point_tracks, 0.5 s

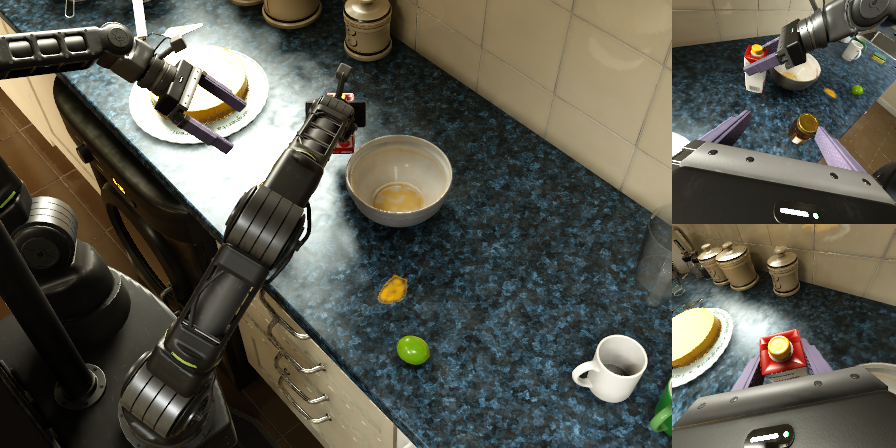R 9 -230 1641, 7 -19 98, 100 1 -7, 54. L -199 -190 1559, 77 49 40, -13 74 -66, 110. Camera 1281, -5 -62 -78
0: (335.2, 112.8, 1.524)
1: (321.1, 109.1, 1.644)
2: (357.8, 109.2, 1.639)
10: (177.8, 88.9, 1.511)
11: (223.6, 146.9, 1.516)
12: (238.0, 102.1, 1.602)

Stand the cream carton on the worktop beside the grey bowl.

0: (337.0, 131.1, 1.561)
1: (325.4, 126.3, 1.680)
2: (356.2, 126.2, 1.676)
10: (177.8, 89.0, 1.511)
11: (223.6, 147.0, 1.516)
12: (238.1, 102.1, 1.602)
